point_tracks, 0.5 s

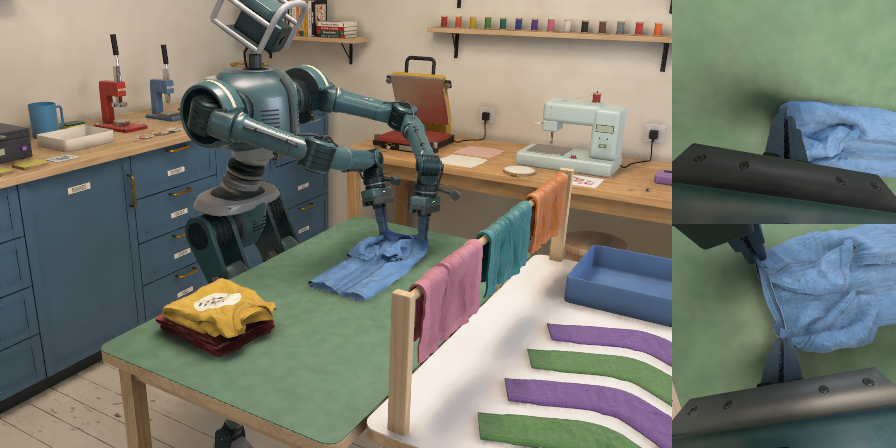R 143 12 2081, 18 98 1, -56 11 -82, 3. L 253 37 2022, -6 98 18, -53 12 -84, 3. Base. Camera 1534, 0 -94 -33
0: (375.2, 187.8, 2.080)
1: (384.3, 226.5, 2.091)
2: (380.5, 227.4, 2.072)
10: (425.1, 195.0, 2.000)
11: (419.9, 236.1, 2.012)
12: (423.3, 235.1, 2.032)
base: (0.000, 0.000, 0.000)

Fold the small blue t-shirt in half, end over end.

0: (375.8, 192.0, 2.090)
1: (384.5, 230.7, 2.098)
2: (381.2, 231.4, 2.082)
10: (425.8, 199.3, 2.009)
11: (420.7, 240.1, 2.022)
12: (423.6, 239.2, 2.039)
